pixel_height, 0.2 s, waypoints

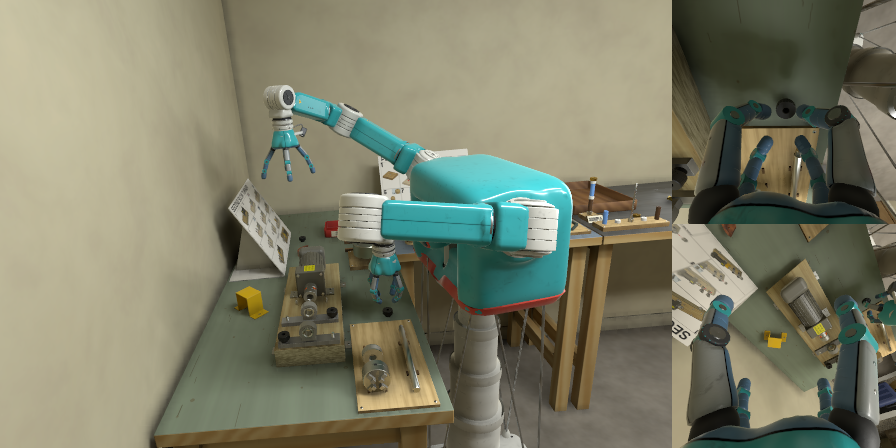R -164 262 1228, 0 100 0, 16 0 -99, 126, tips 0 -73 123, 72 0 123, 0 72 123, -72 0 123. L 89 579 1016, 0 100 -1, 70 1 72, 41, tips 0 27 123, 27 0 123, 0 -27 123, -27 0 123. Base. Camera 634, -3 33 94, 100 8 0

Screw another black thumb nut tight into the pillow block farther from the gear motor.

R287172372m500500500r500500500 L386299043t500500500i500500500m500500500r499500500 B500500500
